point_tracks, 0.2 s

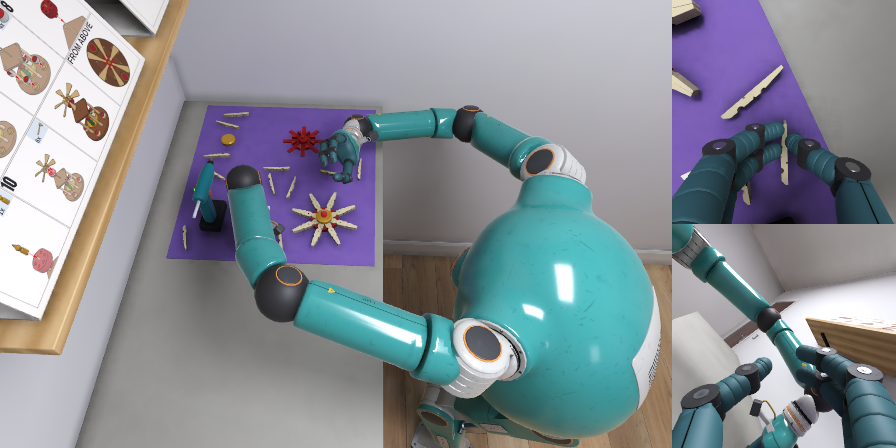R -5 -121 1125, -25 51 -82, -42 -83 -38, 22, tips 0 -20 146, 12 20 147, -12 19 147. L -185 50 1243, 1 57 82, -54 69 -48, 1, tips 0 10 146, 12 -8 147, -12 -9 147. Base. Camera 1067, -1 -57 -82
0: (345.5, 145.6, 1.224)
1: (336.6, 175.3, 1.133)
2: (328.5, 158.5, 1.117)
3: (0.000, -0.020, 0.146)
4: (0.012, 0.020, 0.147)
5: (-0.012, 0.019, 0.147)
10: (250.7, 214.5, 1.145)
11: (255.0, 247.0, 1.238)
12: (260.4, 240.8, 1.248)
13: (0.000, 0.010, 0.146)
14: (0.012, -0.008, 0.147)
15: (-0.012, -0.009, 0.147)
base: (0.000, 0.000, 0.000)

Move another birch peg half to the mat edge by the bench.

0: (346.0, 149.5, 1.231)
1: (337.4, 176.4, 1.135)
2: (325.5, 159.5, 1.124)
3: (0.000, -0.022, 0.146)
4: (0.012, 0.021, 0.147)
5: (-0.012, 0.021, 0.147)
10: (249.6, 206.5, 1.117)
11: (254.4, 239.3, 1.213)
12: (259.9, 233.2, 1.222)
13: (0.000, 0.000, 0.142)
14: (0.012, -0.002, 0.145)
15: (-0.012, -0.003, 0.144)
